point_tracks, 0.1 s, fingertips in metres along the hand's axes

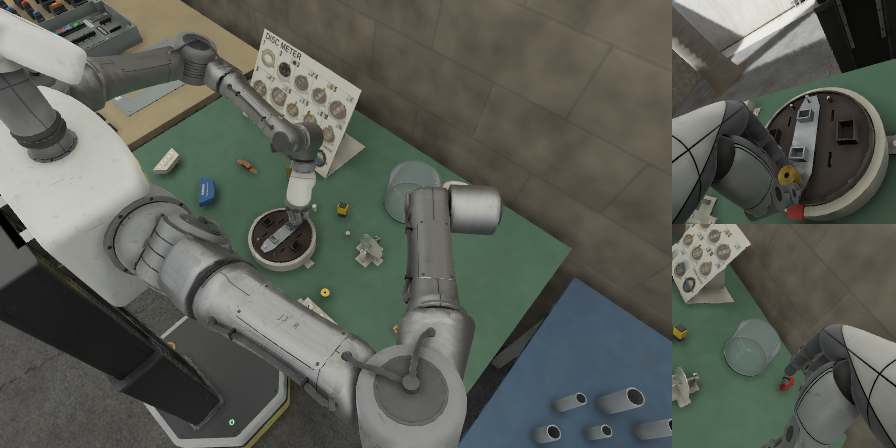R 220 -4 872, -1 54 84, 23 -82 53, 54, tips 11 2 134, 16 99 135, 7 47 80, -11 43 71. L -110 -24 1173, 0 53 85, 14 -84 52, 6, tips 16 -35 133, 16 -68 135, 7 -47 73, -11 -44 64. Base. Camera 1044, 1 -54 -84
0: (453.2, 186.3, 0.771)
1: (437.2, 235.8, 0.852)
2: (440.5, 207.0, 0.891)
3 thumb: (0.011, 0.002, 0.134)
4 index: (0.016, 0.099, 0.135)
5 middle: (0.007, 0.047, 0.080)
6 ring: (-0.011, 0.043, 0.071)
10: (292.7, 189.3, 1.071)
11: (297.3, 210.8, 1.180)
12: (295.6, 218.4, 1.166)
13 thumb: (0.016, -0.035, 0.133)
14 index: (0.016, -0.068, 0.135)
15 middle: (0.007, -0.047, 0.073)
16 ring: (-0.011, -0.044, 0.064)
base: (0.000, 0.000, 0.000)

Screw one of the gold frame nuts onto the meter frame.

0: (453.1, 186.1, 0.771)
1: (437.2, 235.6, 0.852)
2: (440.5, 206.8, 0.892)
6 ring: (-0.011, 0.043, 0.070)
10: (293.2, 188.8, 1.070)
11: (298.8, 212.1, 1.175)
12: (294.2, 216.7, 1.167)
13 thumb: (0.016, -0.045, 0.130)
14 index: (0.018, -0.055, 0.131)
15 middle: (0.007, -0.047, 0.070)
16 ring: (-0.011, -0.045, 0.062)
